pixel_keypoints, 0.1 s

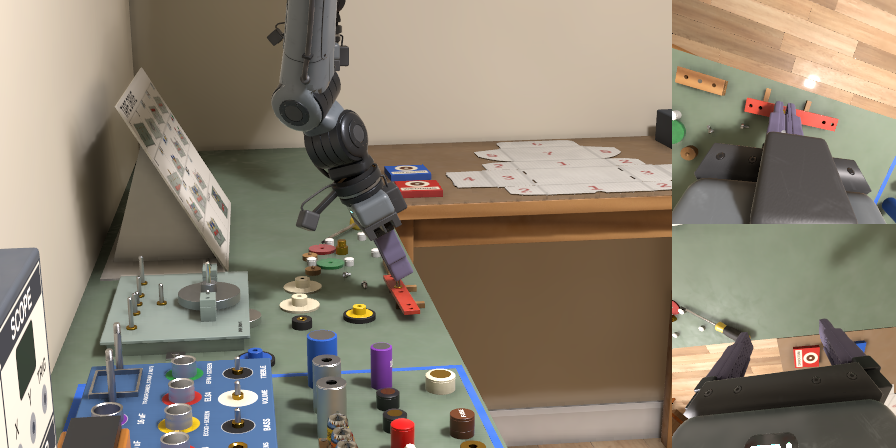R -23 -215 2038, 0 97 24, -14 -24 96, 94. L 89 61 1543, 43 84 33, 21 27 -94, 5. Base. Camera 526, -2 -96 -27

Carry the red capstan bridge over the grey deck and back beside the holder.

R486229500 L528459500566573495559559505 B500500500
